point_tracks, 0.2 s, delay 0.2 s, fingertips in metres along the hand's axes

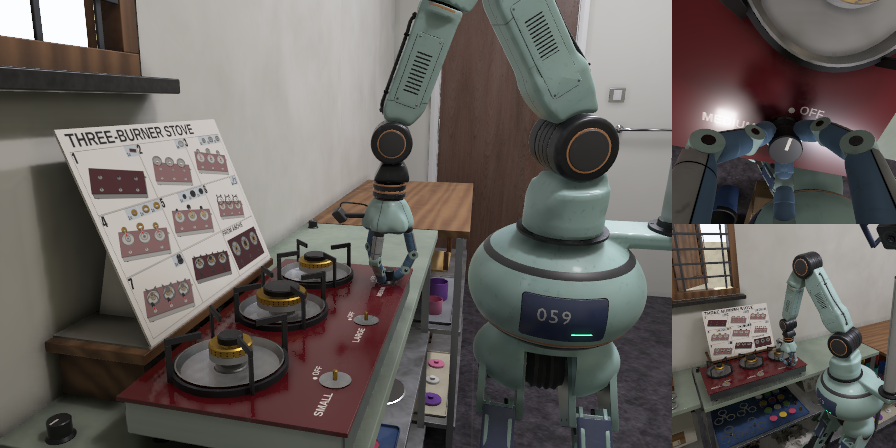R 94 94 1008, -2 96 28, 47 -24 85, 21, tips 0 -16 145, 15 9 146, -18 10 145. Base. Camera 408, 0 -97 -23
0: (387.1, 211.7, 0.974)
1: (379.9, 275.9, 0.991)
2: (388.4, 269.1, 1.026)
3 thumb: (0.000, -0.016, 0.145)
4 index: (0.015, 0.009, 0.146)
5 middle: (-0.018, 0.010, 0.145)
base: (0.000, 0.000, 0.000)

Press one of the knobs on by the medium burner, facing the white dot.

0: (387.8, 211.7, 0.975)
1: (378.9, 277.0, 0.986)
2: (390.2, 267.9, 1.032)
3 thumb: (0.000, -0.026, 0.146)
4 index: (0.023, 0.014, 0.145)
5 middle: (-0.025, 0.014, 0.146)
